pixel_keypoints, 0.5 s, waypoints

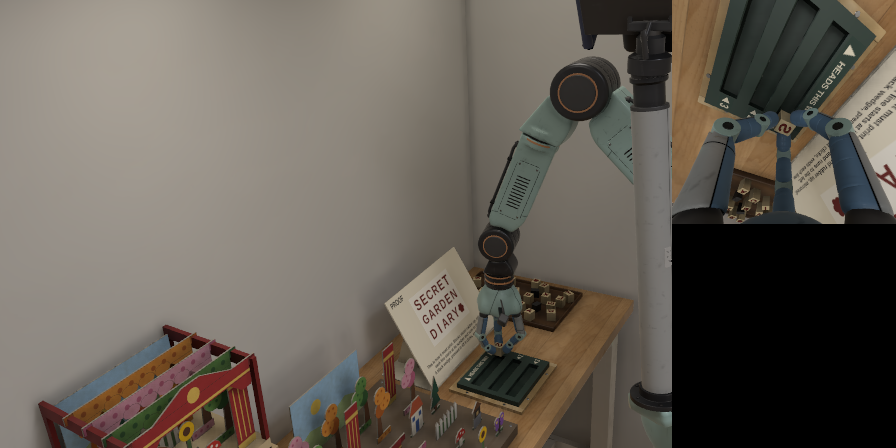R 352 262 1587, 9 92 39, -80 -17 58, 17, tips 0 -16 145, 15 8 146, -15 8 146. Base. Camera 943, -10 -92 -39

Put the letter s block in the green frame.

R661615504666689506656685501t500502499i495498498m506499498
